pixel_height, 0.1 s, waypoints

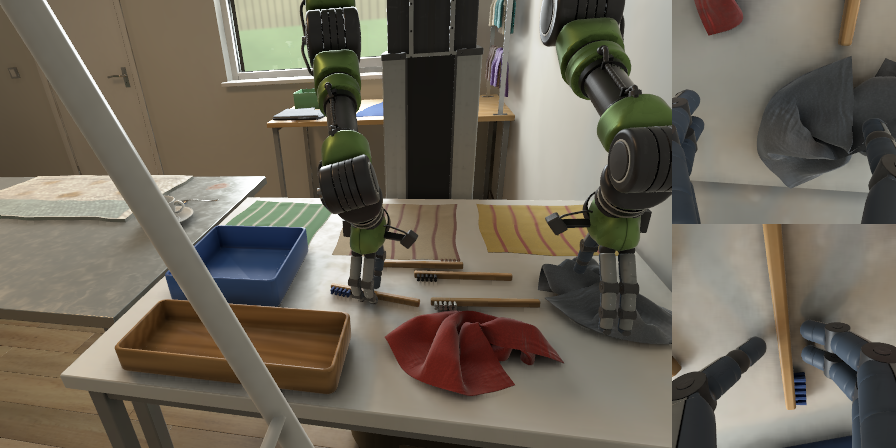R 33 431 645, 0 100 0, -41 0 -91, 28, tips 0 -23 146, 12 22 147, -12 22 147. L 358 381 523, 0 100 0, 20 0 98, 126, tips 0 75 145, 12 -74 147, -12 -74 147. Base. Camera 451, -3 42 91, 100 7 0

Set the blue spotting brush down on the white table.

R370288018500499500501t500500500i500500500m500500500 L595291070500500500500 B500500500
